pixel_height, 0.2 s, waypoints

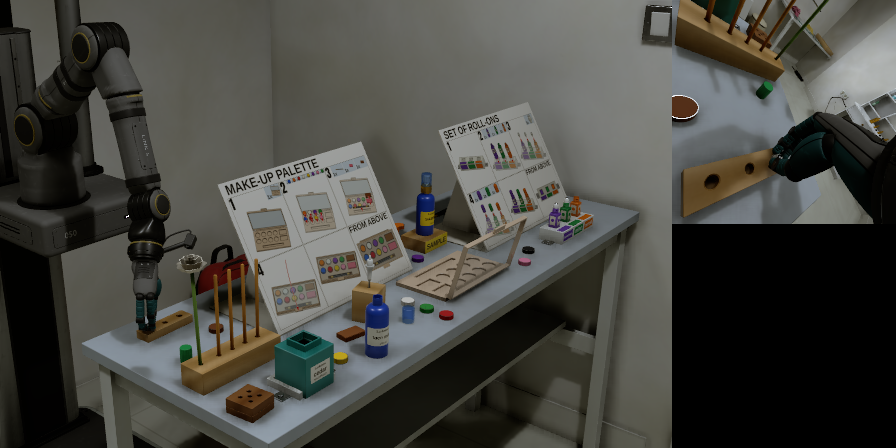R -338 710 1414, 0 100 1, -1 1 -100, 6, tips 13 30 104, 17 46 105, 3 49 105. Base. Camera 739, 0 34 94, 100 0 0

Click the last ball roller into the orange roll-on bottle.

R149305062500499498494t501505498i499496498m500499499
